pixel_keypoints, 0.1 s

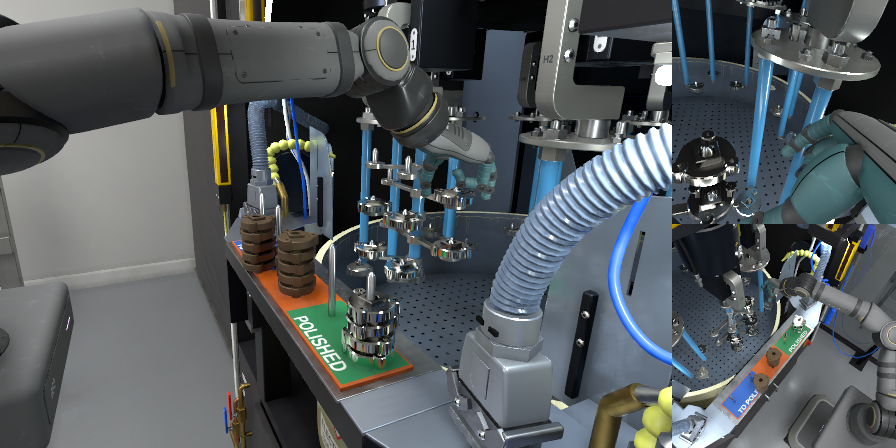R 155 -42 557, 9 65 76, 98 7 -17, 42, tips 13 1 105, 13 76 106, 5 37 62. Base. Camera 1163, 1 -96 -29

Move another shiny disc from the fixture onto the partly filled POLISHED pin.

R639335595599442578648445583t500500500i500500500m500500500 B500500500
